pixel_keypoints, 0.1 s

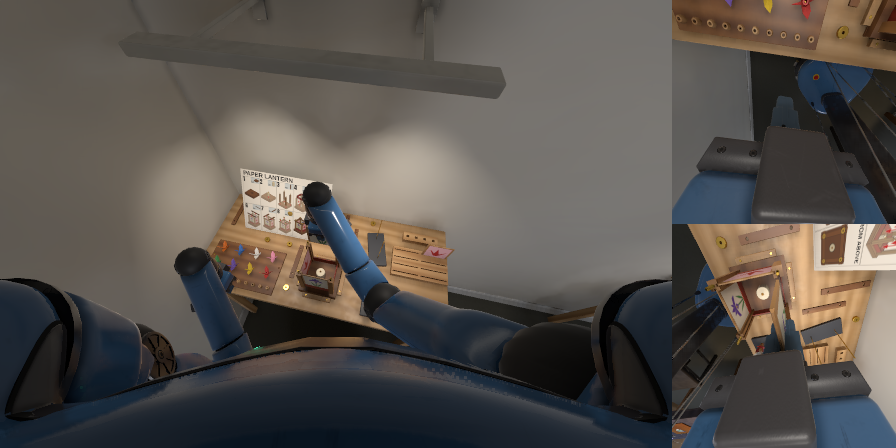R -50 40 786, 0 51 86, 23 -84 50, 8. L -359 215 750, -1 54 84, 96 24 -14, 0. Base. Camera 965, 0 -54 -84

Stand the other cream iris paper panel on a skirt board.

R482489523484521520485515514 L376576500396596499389592501 B500500500
